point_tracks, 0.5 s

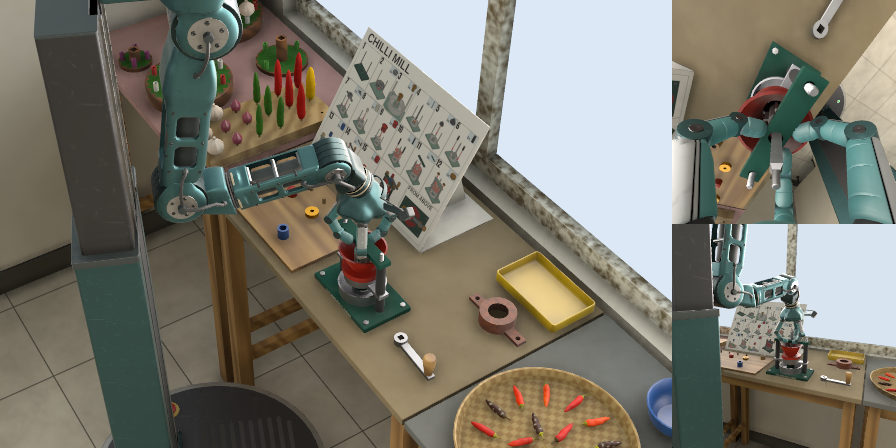R 43 44 2090, -4 76 65, -85 32 -42, 30, tips 0 -30 137, 17 10 136, -18 10 135. Base. Camera 1590, 0 -73 -68
0: (360.8, 196.8, 2.012)
1: (368.6, 241.7, 2.101)
2: (346.4, 250.5, 2.080)
3: (0.000, -0.030, 0.137)
4: (0.017, 0.010, 0.136)
5: (-0.018, 0.010, 0.135)
base: (0.000, 0.000, 0.000)

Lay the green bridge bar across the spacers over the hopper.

0: (360.8, 197.0, 2.013)
1: (374.5, 239.5, 2.107)
2: (340.2, 253.1, 2.074)
3: (0.000, -0.039, 0.148)
4: (0.031, 0.019, 0.142)
5: (-0.031, 0.018, 0.141)
